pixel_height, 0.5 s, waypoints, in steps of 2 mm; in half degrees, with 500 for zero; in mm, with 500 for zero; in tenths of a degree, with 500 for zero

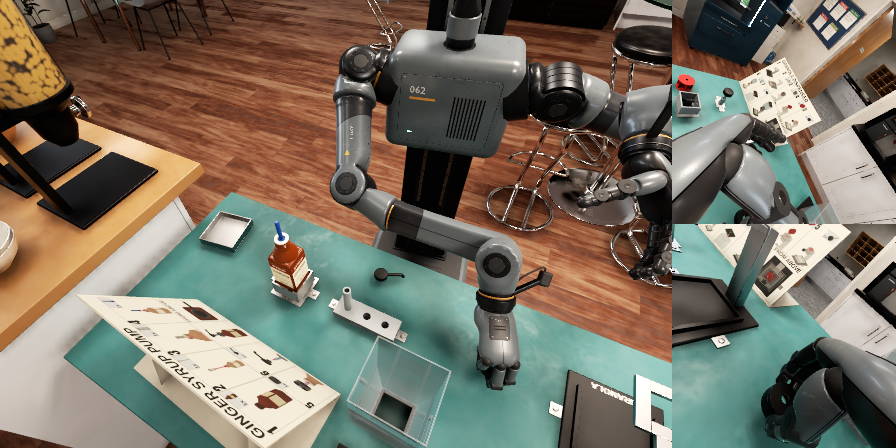R 263 711 232, 3 100 -6, -12 -5 -99, 35, tips 17 21 123, 26 73 124, 6 72 125, -13 41 58. L 366 395 300, -83 26 -50, -56 -32 77, 96, tips 17 13 122, 29 -106 123, 6 -107 125, -18 -107 121. Base. Camera 1523, -5 76 65, 100 6 0

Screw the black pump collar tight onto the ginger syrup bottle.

R482332456463455500486t501510498i500495499m500495499r500501498 L618232564500500500500 B500500500
